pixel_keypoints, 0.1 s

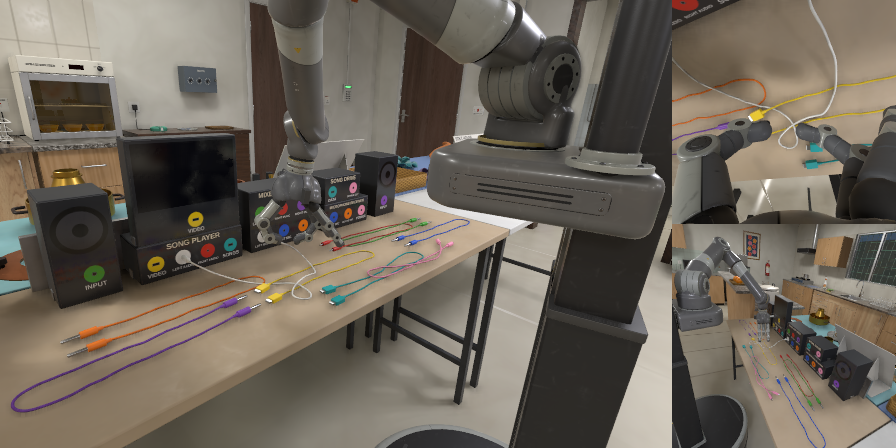R -116 44 902, -19 92 33, 88 1 48, 29, tips 0 -27 158, 30 125 157, 0 25 160, -30 125 157. Base. Camera 437, 4 -95 -32

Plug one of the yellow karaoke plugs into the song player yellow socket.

R454456492436528494459529489t500500501i500500500m500500500r500500500 B500500500
